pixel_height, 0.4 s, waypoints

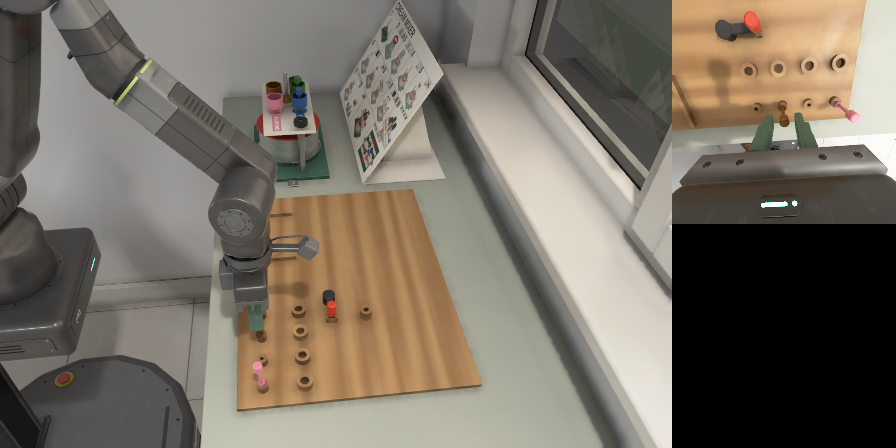R -122 698 576, 0 100 0, 12 0 -99, 30. Base. Camera 773, 0 66 75, 100 0 0

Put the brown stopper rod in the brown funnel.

R256313076500500500498 B500500500
